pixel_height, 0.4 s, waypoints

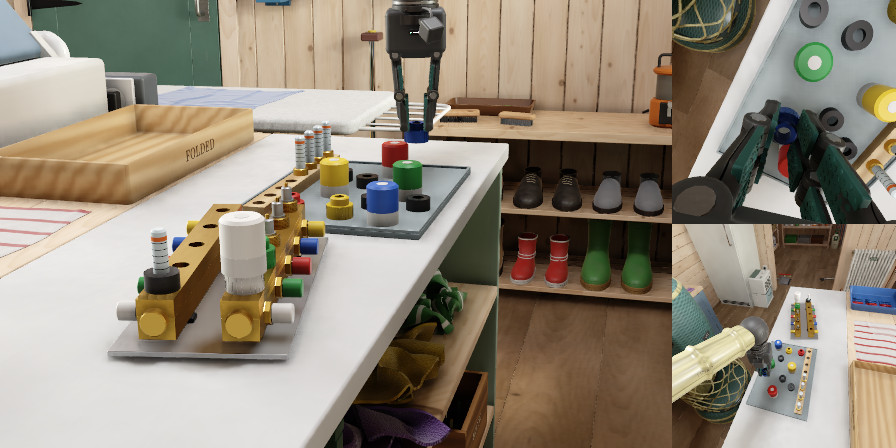R 108 240 1337, 1 100 0, -100 1 7, 20. Camera 350, -1 28 96, 100 2 0

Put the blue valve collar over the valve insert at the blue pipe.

R369115135499450500480
